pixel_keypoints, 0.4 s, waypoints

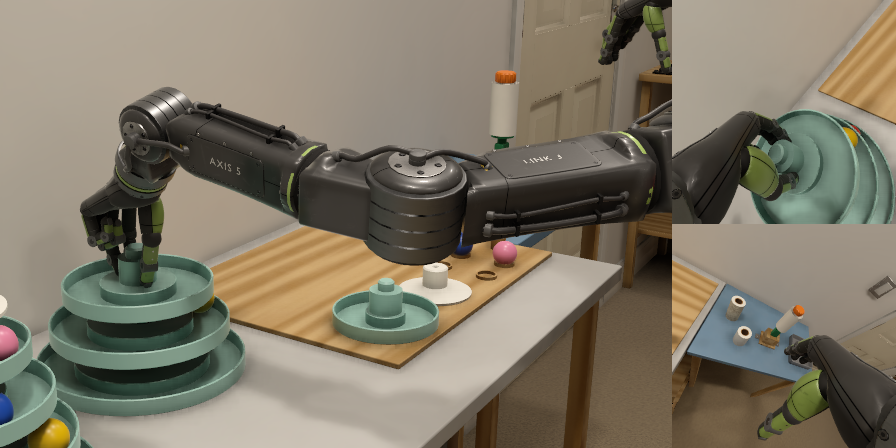R 496 -270 1670, -1 95 30, -64 -24 73, 96, tips 15 -12 123, 21 106 124, 4 106 125, -13 107 122, -28 104 102. L -236 53 1191, 0 95 32, 62 25 -75, 36, tips 13 -22 124, 24 -73 125, 5 -72 125, -11 -42 56, -22 -42 51. Base. Camera 543, 1 -95 -30

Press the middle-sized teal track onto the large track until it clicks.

R800149500823263500764251500 L293416500314574496288552502t500506500i500494500m500494500r500500500l501501501 B500500500
